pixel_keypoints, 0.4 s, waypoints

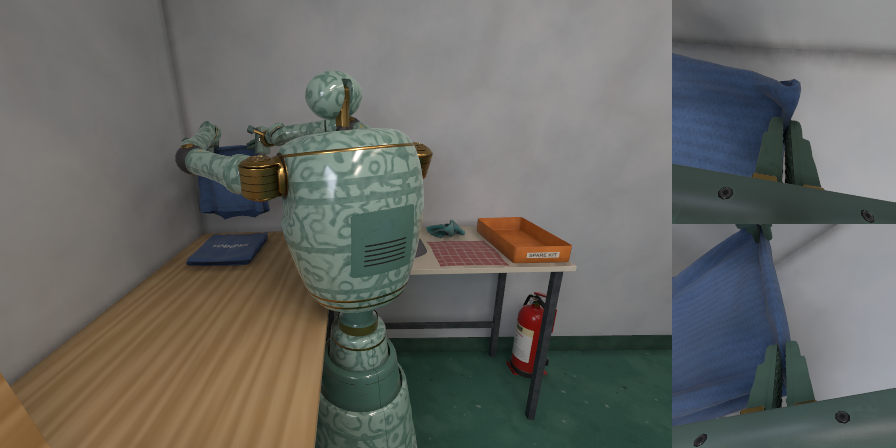R -381 -345 1410, -74 6 67, -2 -100 7, 6. L -579 -335 1422, -43 8 90, -2 -100 8, 5. Base. Camera 1357, -4 -95 -31

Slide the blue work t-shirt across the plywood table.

R430372500414383500414379500 L372373500370384499370387500 B500500500
